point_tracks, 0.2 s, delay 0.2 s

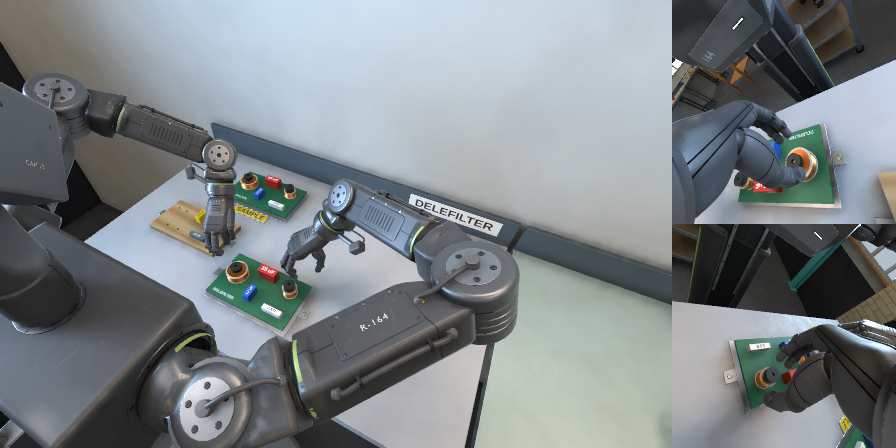R -65 101 738, -2 69 73, -97 15 -16, 38, tips 12 14 105, 20 64 105, 5 65 105, -8 34 56, -18 33 50. L -269 43 799, -2 69 73, 4 -73 69, 38, tips 13 -14 105, 20 -65 105, 5 -65 105, -8 -34 56, -18 -33 50. Base. Camera 731, 2 -69 -72
0: (301.9, 232.5, 0.651)
1: (318.1, 267.3, 0.743)
2: (291.4, 272.0, 0.733)
3: (0.012, 0.014, 0.105)
4: (0.020, 0.064, 0.105)
5: (0.005, 0.065, 0.105)
6: (-0.008, 0.034, 0.056)
7: (-0.018, 0.033, 0.050)
10: (206.9, 203.9, 0.712)
11: (223.1, 232.0, 0.819)
12: (216.2, 251.1, 0.779)
13: (0.013, -0.014, 0.105)
14: (0.020, -0.065, 0.105)
15: (0.005, -0.065, 0.105)
16: (-0.008, -0.034, 0.056)
17: (-0.018, -0.033, 0.050)
base: (0.000, 0.000, 0.000)

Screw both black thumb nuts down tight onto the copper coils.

0: (325.5, 221.1, 0.612)
1: (339.9, 262.7, 0.698)
2: (311.4, 261.6, 0.699)
6: (-0.008, 0.034, 0.055)
7: (-0.017, 0.033, 0.050)
10: (186.0, 175.8, 0.699)
11: (197.1, 209.6, 0.802)
12: (205.5, 225.0, 0.769)
13: (0.014, -0.014, 0.104)
15: (0.004, -0.065, 0.105)
16: (-0.008, -0.034, 0.055)
17: (-0.017, -0.033, 0.050)
